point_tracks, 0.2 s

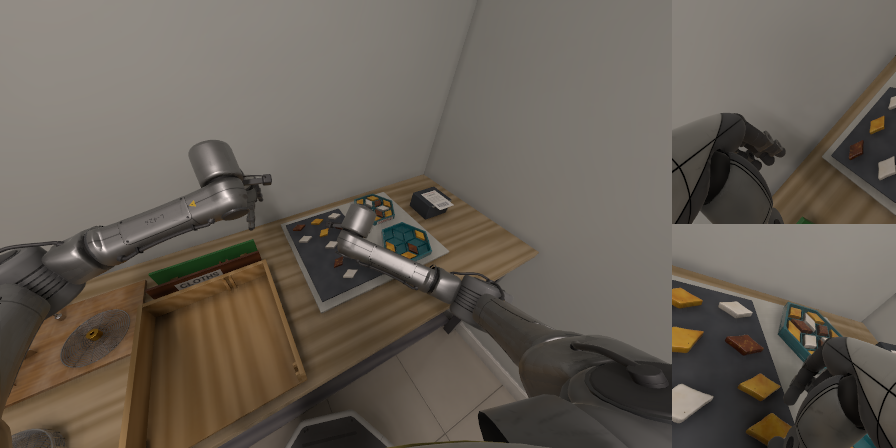R 77 61 818, 1 72 70, 27 -67 69, 21, tips 15 25 122, 17 76 124, 7 47 80, -11 43 72. L -230 -38 644, 0 72 69, 18 68 -71, 104, tips 9 10 133, 25 -112 135, 6 -113 135, -11 -113 131. Camera 657, 0 -72 -69
0: (358.3, 215.2, 0.735)
1: (355.0, 243.7, 0.804)
2: (357.3, 235.6, 0.832)
3: (0.015, 0.025, 0.122)
4: (0.017, 0.076, 0.124)
5: (0.007, 0.047, 0.080)
6: (-0.011, 0.043, 0.072)
10: (243.2, 173.2, 0.561)
11: (253.1, 224.6, 0.600)
12: (256.5, 197.0, 0.688)
13: (0.009, 0.010, 0.133)
14: (0.025, -0.112, 0.135)
15: (0.006, -0.113, 0.135)
16: (-0.011, -0.113, 0.131)

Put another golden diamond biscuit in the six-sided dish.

0: (357.4, 216.0, 0.737)
1: (353.9, 244.4, 0.806)
2: (356.2, 236.4, 0.834)
6: (-0.011, 0.043, 0.071)
10: (243.2, 173.2, 0.561)
11: (253.2, 224.6, 0.600)
12: (256.6, 196.9, 0.688)
